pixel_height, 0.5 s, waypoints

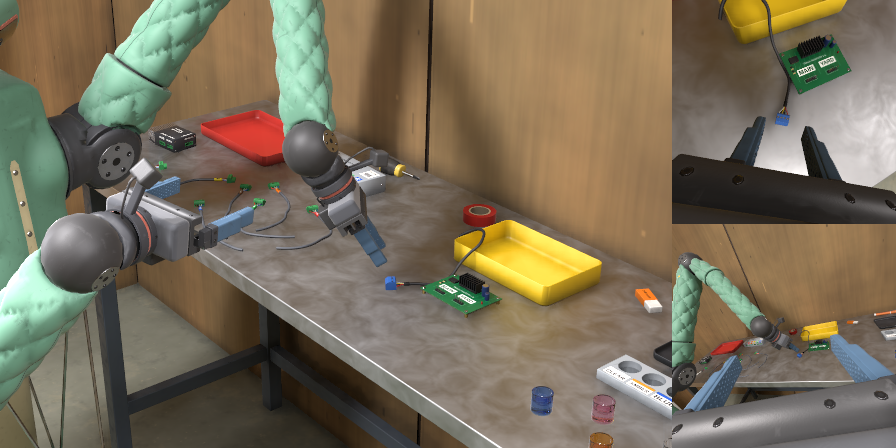R -164 566 1272, 57 7 82, 81 10 -58, 110. L 62 819 1640, 51 86 0, 0 0 -100, 46. Camera 888, 0 43 91, 100 1 0

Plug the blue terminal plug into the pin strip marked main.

R207201321 L389276019501501500500
